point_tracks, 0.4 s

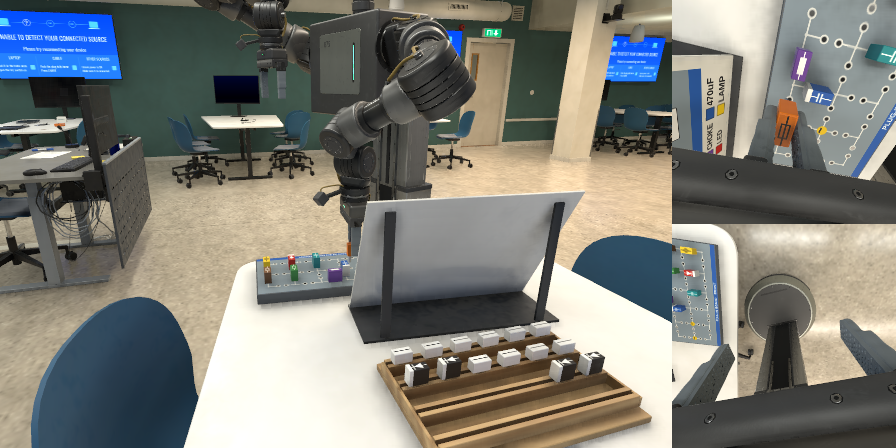R -186 -384 1208, 0 95 32, -53 -27 80, 110. L 43 59 968, 1 95 31, -19 -31 93, 16. Base. Camera 479, 0 -95 -32
0: (270.0, 49.1, 1.169)
1: (281.5, 93.5, 1.155)
2: (263.5, 92.7, 1.260)
10: (353.7, 198.8, 0.930)
11: (351.5, 245.1, 0.985)
12: (355.1, 250.7, 0.951)
base: (0.000, 0.000, 0.000)

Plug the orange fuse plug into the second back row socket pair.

0: (270.0, 49.1, 1.169)
1: (281.5, 93.5, 1.155)
2: (263.5, 92.8, 1.260)
10: (361.1, 203.0, 0.946)
11: (359.0, 249.3, 0.994)
12: (361.1, 252.5, 0.975)
